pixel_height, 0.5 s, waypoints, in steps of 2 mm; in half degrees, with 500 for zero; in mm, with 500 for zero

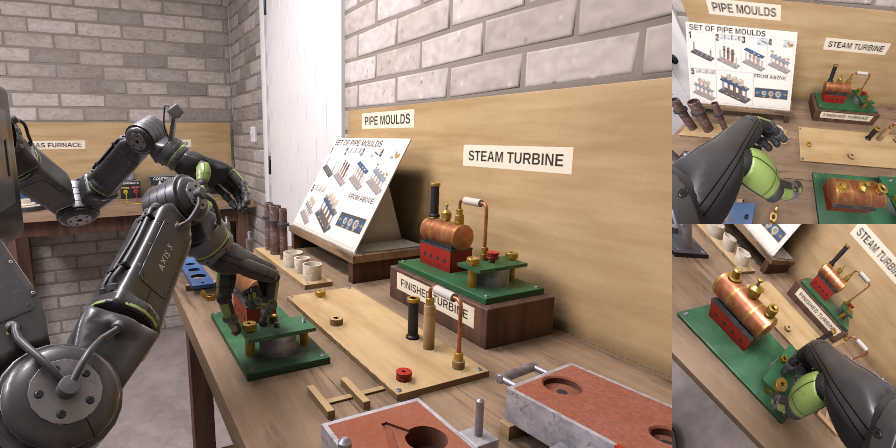R -134 281 706, 1 100 2, 77 -2 63, 17, tips 15 25 124, 15 71 125, 6 43 69, -10 41 61, -22 40 55. L -222 138 1004, 45 77 -46, -71 0 -71, 62, tips 15 -8 124, 21 -85 125, 4 -86 126, -13 -86 122, -28 -88 109. Camera 1196, 0 18 98, 100 1 0

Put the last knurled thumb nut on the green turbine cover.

R259278486500496500502t500498500i500501500m500500505r500500503l501500503 L228202529t500500500i500500500m500499500r500499500l500501500
